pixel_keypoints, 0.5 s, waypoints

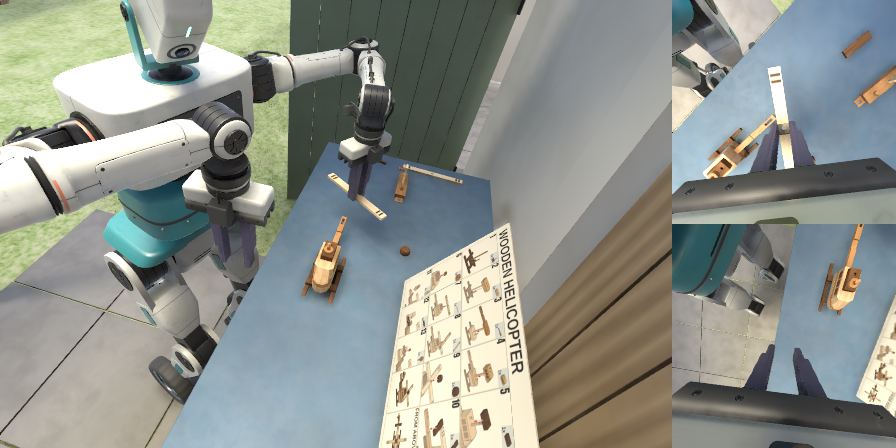R -180 59 667, -11 71 70, 97 23 -8, 34. L 54 -82 963, -11 71 70, 76 -40 52, 19. Base. Camera 733, 11 -71 -69

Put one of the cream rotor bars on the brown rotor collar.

R395474500386540500416552499 L517410395514471395505472413 B500500500
